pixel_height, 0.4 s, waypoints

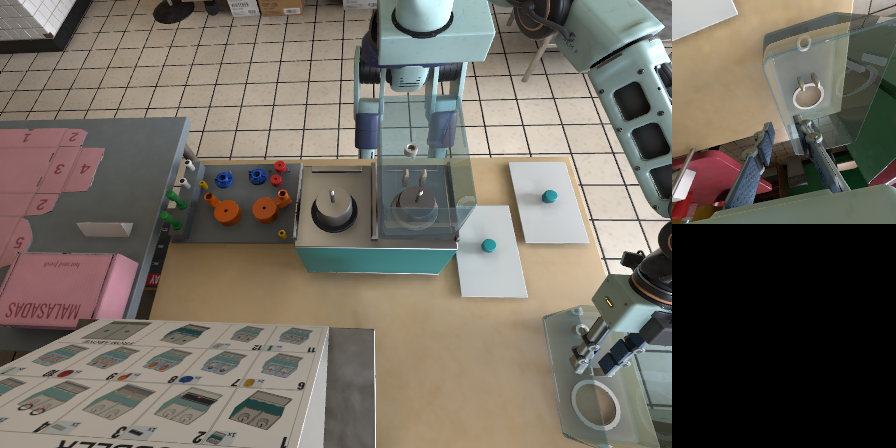R 398 627 12, -4 88 -47, 100 0 -8, 36. Base. Camera 780, -7 91 41, 100 7 0

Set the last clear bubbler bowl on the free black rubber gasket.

R587371123500500500500 B500500500
